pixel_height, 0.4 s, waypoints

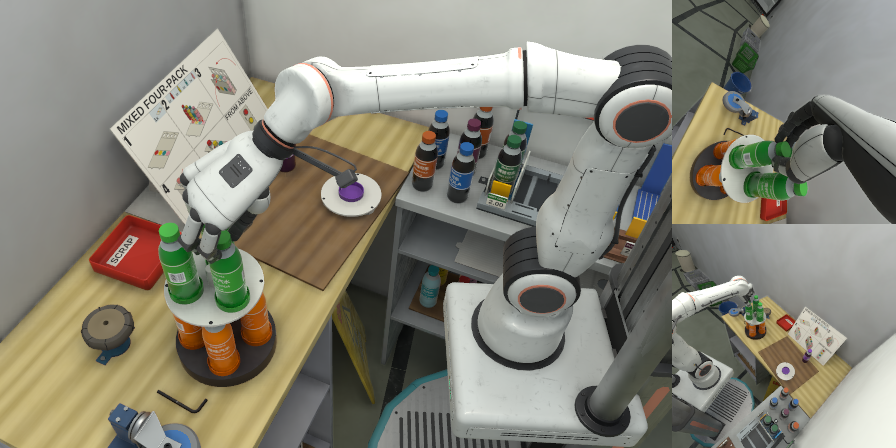R -180 769 664, -25 94 21, -72 -4 -69, 23, tips 21 45 176, 34 89 177, 9 88 178, -14 61 80, -31 59 72. Camera 1125, 0 74 67, 100 0 0

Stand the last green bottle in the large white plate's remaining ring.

R222240354501500500507t500495500i500505500m500506500r500500501l500499501
